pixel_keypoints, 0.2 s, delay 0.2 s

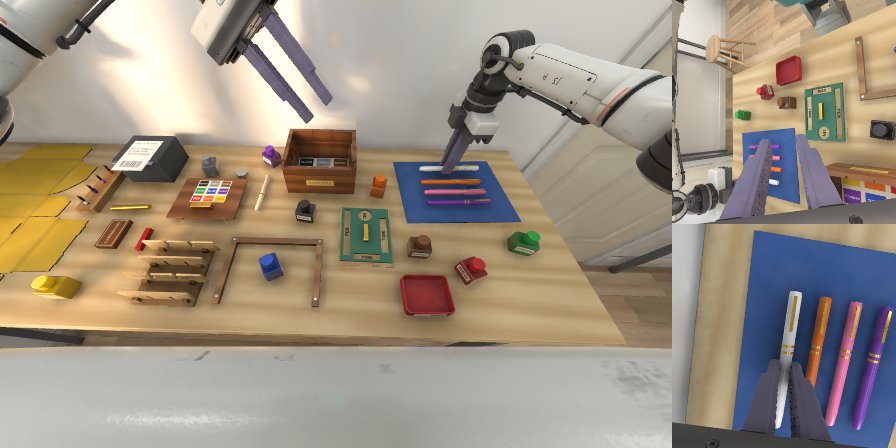R 301 -157 611, 0 56 83, 2 83 -56, 12. L -33 -182 342, 64 65 42, -76 43 49, 29. Base. Head 0 56. Camera 453, 0 -56 -83

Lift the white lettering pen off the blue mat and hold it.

R635332373604394398608403412 L426220521 B500500500 E499500
